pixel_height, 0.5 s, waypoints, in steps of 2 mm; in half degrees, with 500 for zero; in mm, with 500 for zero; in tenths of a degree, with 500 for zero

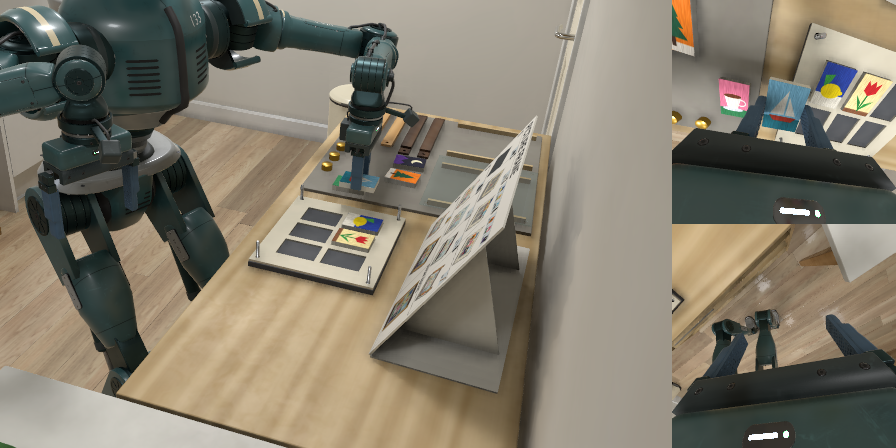R -308 529 889, -1 100 -1, -65 -1 -76, 110. L 91 625 1253, 0 100 1, -26 1 -96, 49. Base. Camera 1504, 4 51 86, 100 -7 0

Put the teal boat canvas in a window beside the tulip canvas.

R095213488 L348220438499502500490 B500500500
